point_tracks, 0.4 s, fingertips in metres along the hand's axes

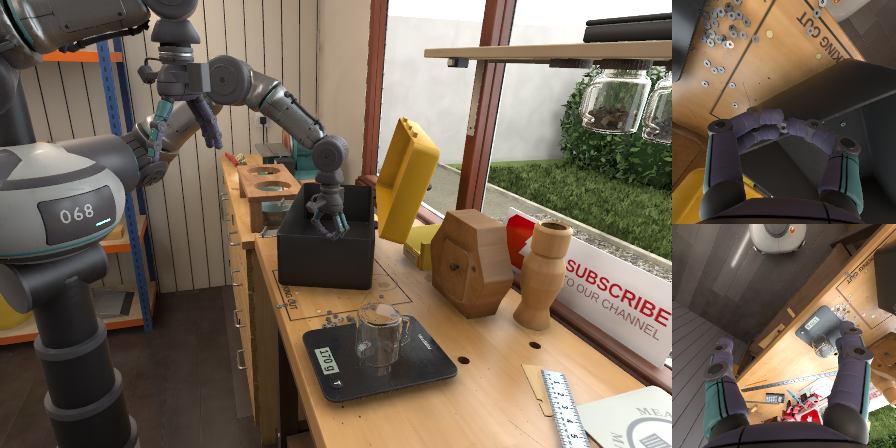R -186 -96 511, -3 93 37, 46 -31 83, 83, tips 0 -50 96, 8 49 97, -8 49 97. L -15 28 827, -3 93 37, -79 -25 56, 3, tips 0 7 84, 8 -6 84, -8 -8 85. Camera 462, 3 -93 -37
0: (174.1, 40.5, 0.467)
1: (150.6, 153.3, 0.468)
2: (214.3, 140.0, 0.554)
3 thumb: (0.000, -0.050, 0.096)
4 index: (0.008, 0.049, 0.097)
5 middle: (-0.008, 0.049, 0.097)
10: (329.1, 179.2, 0.783)
11: (323.4, 235.5, 0.834)
12: (332.3, 238.5, 0.821)
13 thumb: (0.000, 0.007, 0.084)
14 index: (0.008, -0.006, 0.084)
15 middle: (-0.008, -0.008, 0.085)

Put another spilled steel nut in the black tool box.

0: (174.3, 40.6, 0.467)
1: (150.8, 153.3, 0.468)
2: (214.5, 140.0, 0.554)
10: (330.8, 176.4, 0.853)
11: (325.4, 228.5, 0.903)
12: (333.4, 231.1, 0.891)
13 thumb: (0.000, 0.007, 0.085)
14 index: (0.008, -0.006, 0.085)
15 middle: (-0.008, -0.007, 0.084)
